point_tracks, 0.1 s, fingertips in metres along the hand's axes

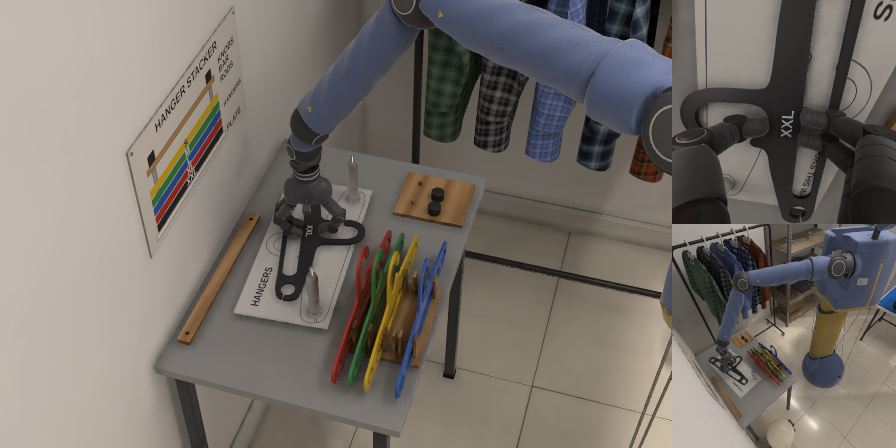R -59 16 2407, 4 71 71, -100 -3 8, 35, tips 0 -30 158, 15 28 160, -15 28 160. Base. Camera 2504, -3 -71 -71
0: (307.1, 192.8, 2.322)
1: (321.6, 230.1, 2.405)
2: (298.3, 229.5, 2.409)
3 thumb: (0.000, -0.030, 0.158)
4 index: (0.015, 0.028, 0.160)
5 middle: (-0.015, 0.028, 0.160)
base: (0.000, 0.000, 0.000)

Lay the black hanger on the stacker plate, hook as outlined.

0: (306.5, 186.9, 2.310)
1: (317.9, 224.5, 2.393)
2: (300.9, 224.1, 2.396)
3 thumb: (0.000, -0.027, 0.157)
4 index: (0.015, 0.026, 0.159)
5 middle: (-0.015, 0.025, 0.159)
